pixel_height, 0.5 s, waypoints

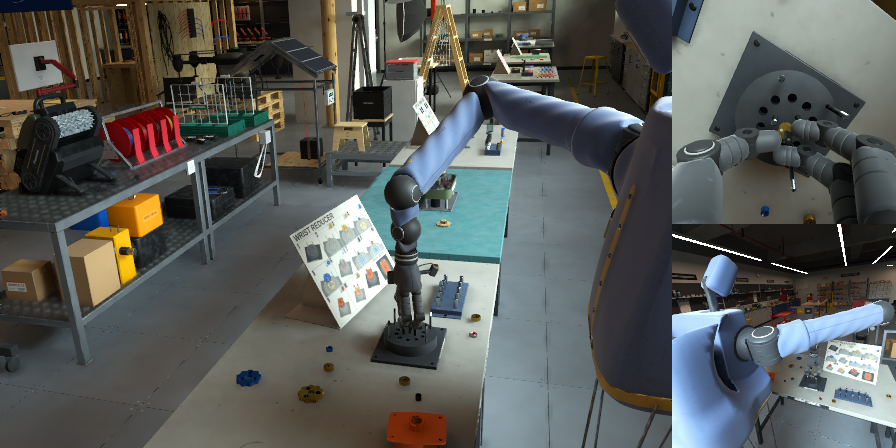R 150 804 1451, 0 100 -2, 16 -2 -99, 0, tips 0 -15 160, 15 17 162, -15 -1 157. Base. Camera 871, -2 33 94, 100 5 0

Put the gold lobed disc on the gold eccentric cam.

R406323067500500500525t500490499i500509499m500521502
